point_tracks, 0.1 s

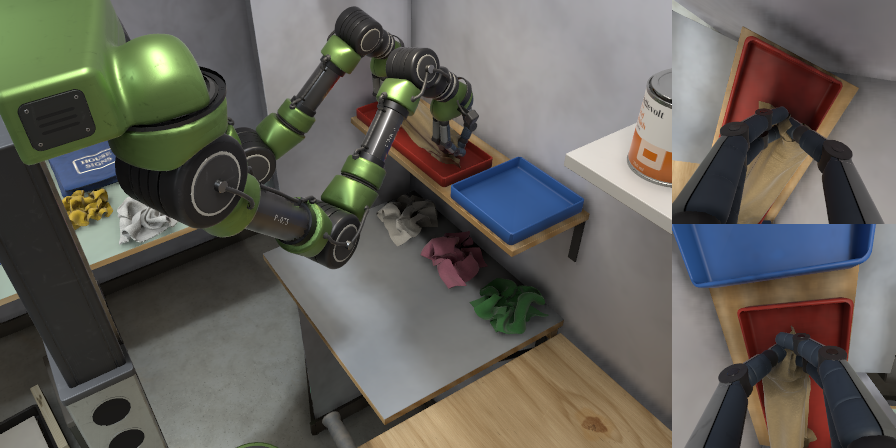R 253 -158 1327, 24 71 66, -85 48 -21, 0, tips 0 -1 145, 12 0 145, -12 9 147. L 131 -286 1475, 18 65 74, 64 -65 41, 0, tips 0 5 146, 12 -4 148, -12 -7 148. Base. Camera 1997, -7 -76 -64
0: (450.2, 97.8, 1.248)
1: (461.3, 144.5, 1.329)
2: (453.5, 148.9, 1.325)
3: (0.000, -0.001, 0.145)
4: (0.012, 0.000, 0.145)
5: (-0.012, 0.009, 0.147)
10: (385.8, 54.5, 1.386)
11: (394.8, 96.1, 1.479)
12: (389.5, 101.0, 1.471)
13: (0.000, 0.005, 0.146)
14: (0.012, -0.004, 0.148)
15: (-0.012, -0.007, 0.148)
base: (0.000, 0.000, 0.000)

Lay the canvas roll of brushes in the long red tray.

0: (447.3, 99.2, 1.246)
1: (458.5, 145.9, 1.327)
2: (450.7, 150.3, 1.323)
3: (0.000, 0.029, 0.122)
4: (0.012, -0.021, 0.132)
5: (-0.012, -0.020, 0.131)
10: (383.1, 56.5, 1.385)
11: (392.3, 98.0, 1.478)
12: (387.0, 103.0, 1.470)
13: (0.000, -0.013, 0.136)
14: (0.012, 0.012, 0.140)
15: (-0.012, 0.008, 0.141)
